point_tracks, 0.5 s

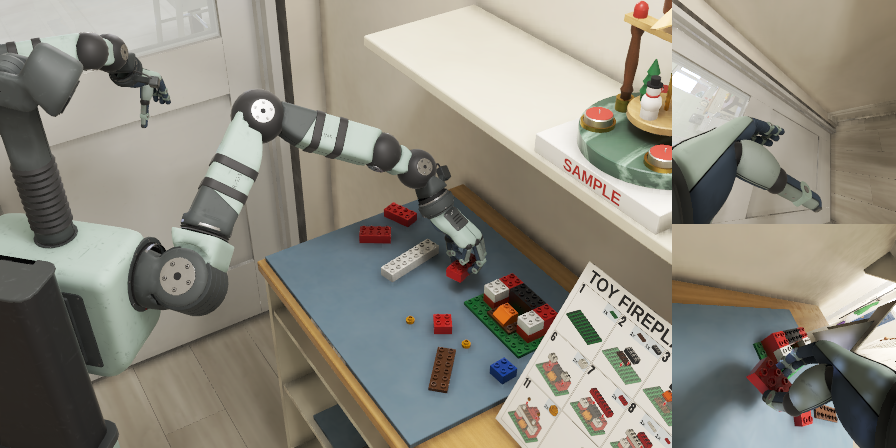R 235 70 1519, 6 80 60, 76 35 -54, 26, tips 13 20 104, 20 59 105, 5 59 105, -8 34 50. L -374 -233 1706, 5 79 60, -28 59 -76, 81, tips 13 10 103, 18 -89 104, 3 -89 105, -11 -90 102. Base. Camera 1063, -5 -79 -61
0: (464.8, 208.5, 1.446)
1: (452.2, 256.4, 1.531)
2: (473.6, 265.8, 1.506)
3: (0.013, 0.020, 0.104)
4: (0.020, 0.059, 0.105)
5: (0.005, 0.059, 0.105)
6: (-0.008, 0.034, 0.050)
10: (143.1, 57.0, 1.634)
11: (143.0, 122.4, 1.668)
12: (164.7, 98.6, 1.744)
13: (0.013, 0.010, 0.103)
14: (0.018, -0.089, 0.104)
15: (0.003, -0.089, 0.105)
16: (-0.011, -0.090, 0.102)
base: (0.000, 0.000, 0.000)

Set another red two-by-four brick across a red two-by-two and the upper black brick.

0: (504.2, 208.3, 1.404)
1: (491.1, 263.3, 1.476)
2: (508.5, 261.1, 1.478)
3: (0.014, 0.038, 0.099)
4: (0.019, 0.050, 0.103)
5: (0.005, 0.049, 0.102)
6: (-0.008, 0.036, 0.047)
10: (143.4, 57.2, 1.634)
11: (143.3, 122.5, 1.668)
12: (165.0, 98.7, 1.744)
